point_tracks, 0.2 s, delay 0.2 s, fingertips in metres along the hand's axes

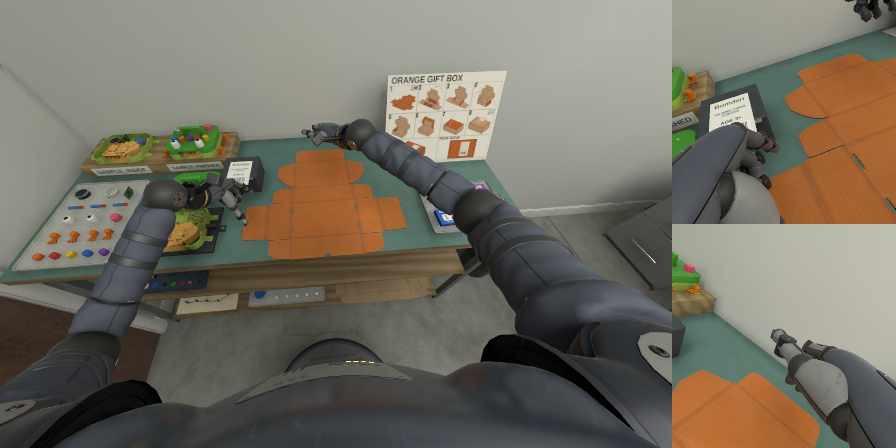R -49 -237 732, -31 35 89, -35 -91 24, 0, tips 64 96 80, 23 80 105, 5 84 111, -13 78 106, -32 68 91. L -264 -55 666, 42 48 77, 9 82 -56, 72, tips 15 12 123, 15 -105 124, 6 -43 74, -10 -40 67, -21 -39 60. Base. Head -6 56. Camera 611, 0 -56 -83
0: (330.8, 123.1, 0.625)
1: (321.2, 152.9, 0.729)
2: (319.1, 147.8, 0.734)
3 thumb: (0.064, 0.096, 0.080)
4 index: (0.023, 0.080, 0.105)
5 middle: (0.005, 0.084, 0.111)
6 ring: (-0.013, 0.078, 0.106)
7 little: (-0.032, 0.068, 0.091)
10: (212.5, 179.0, 0.574)
11: (244.3, 216.9, 0.641)
12: (248.4, 192.9, 0.692)
13 thumb: (0.015, 0.012, 0.123)
14 index: (0.015, -0.105, 0.124)
15 middle: (0.006, -0.043, 0.074)
16 ring: (-0.010, -0.040, 0.067)
17 little: (-0.021, -0.039, 0.060)
base: (0.000, 0.000, 0.000)
head: (-0.105, 0.976)

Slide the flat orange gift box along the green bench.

0: (330.5, 120.8, 0.630)
1: (321.0, 150.8, 0.734)
2: (319.0, 145.8, 0.739)
5 middle: (0.004, 0.084, 0.111)
6 ring: (-0.014, 0.078, 0.106)
10: (218.6, 188.6, 0.602)
11: (248.4, 223.9, 0.669)
12: (252.1, 200.3, 0.720)
14 index: (0.015, -0.106, 0.124)
15 middle: (0.006, -0.044, 0.075)
17 little: (-0.021, -0.039, 0.059)
base: (0.000, 0.000, -0.001)
